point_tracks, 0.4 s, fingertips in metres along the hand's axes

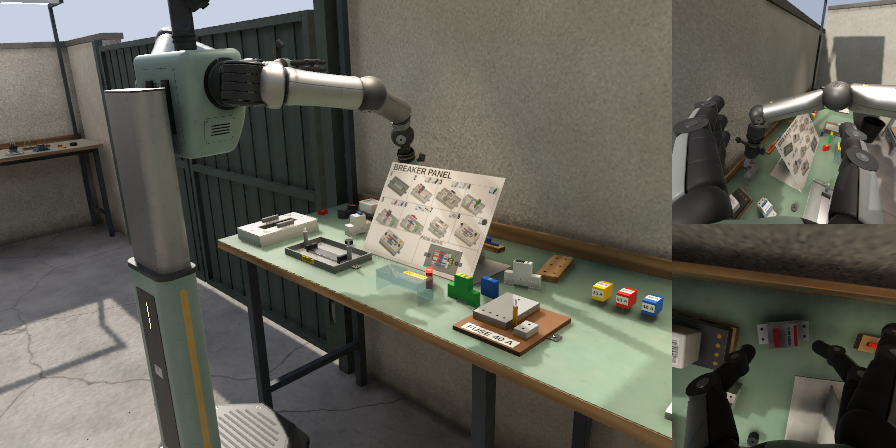R 272 -93 1907, 22 85 47, 78 13 -61, 66, tips 0 -43 145, 23 102 129, 0 41 146, -23 102 129. L -78 -487 1742, 92 13 -38, -40 35 -85, 126, tips 0 76 145, 23 -74 147, 0 -74 147, -23 -74 147. Base. Camera 603, -6 -95 -29
0: (407.2, 165.6, 1.850)
1: (402.2, 195.3, 1.933)
2: (423.6, 197.8, 1.880)
3 thumb: (0.000, -0.043, 0.145)
4 index: (0.023, 0.102, 0.129)
5 middle: (0.000, 0.041, 0.146)
6 ring: (-0.023, 0.102, 0.129)
10: (277.9, 69.9, 1.788)
11: (300.4, 73.5, 1.680)
12: (320.4, 68.3, 1.804)
13 thumb: (0.000, 0.076, 0.145)
14 index: (0.023, -0.074, 0.147)
15 middle: (0.000, -0.074, 0.147)
16 ring: (-0.023, -0.074, 0.147)
base: (0.000, 0.000, 0.000)

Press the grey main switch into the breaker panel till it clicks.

0: (408.4, 177.8, 1.872)
1: (404.3, 207.0, 1.951)
2: (423.5, 209.5, 1.903)
3 thumb: (0.000, -0.040, 0.145)
4 index: (0.023, 0.103, 0.129)
5 middle: (0.000, 0.036, 0.146)
6 ring: (-0.023, 0.103, 0.129)
10: (277.9, 70.0, 1.788)
11: (300.4, 73.6, 1.681)
12: (320.4, 68.3, 1.805)
